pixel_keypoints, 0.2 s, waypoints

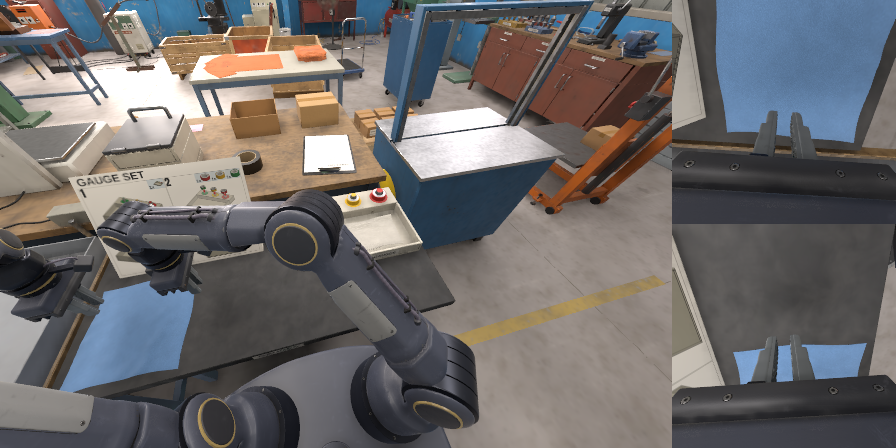R -344 151 556, 0 65 76, 23 74 -64, 14. L -561 189 523, 0 65 76, 24 74 -63, 14. Base. Camera 1426, 0 -65 -76

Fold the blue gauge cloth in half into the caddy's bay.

R306570473340597478337616477 L175607471229651475236628476 B500500500
